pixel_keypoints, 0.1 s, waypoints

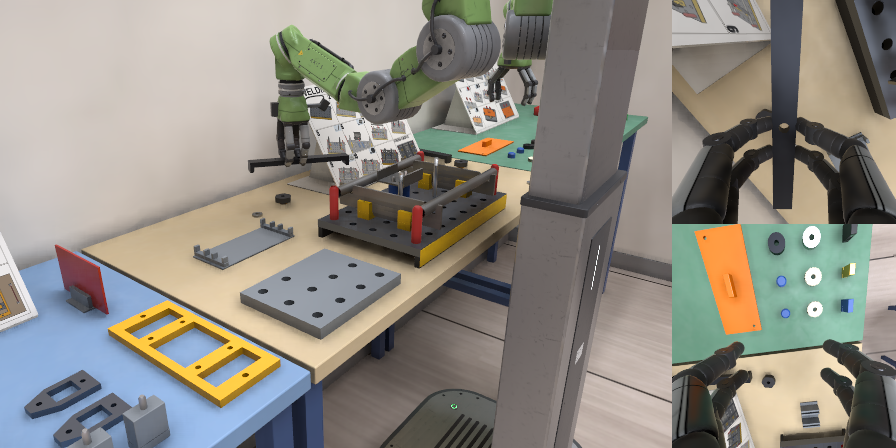R 531 -382 1637, 1 93 38, 71 26 -66, 87, tips 18 -52 147, 18 52 147, -18 52 147, -18 -52 147. L -102 -156 1280, -1 92 39, 34 37 -87, 19, tips 18 18 146, 18 -18 146, -18 -18 146, -18 18 146. Base. Camera 1322, -1 -93 -38

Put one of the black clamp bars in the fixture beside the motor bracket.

R677250500656309502691314498t500500500i500501500m500501500r500500500 L476319497478396502476393492t500476488i500535481m500534481r500467482 B501500500
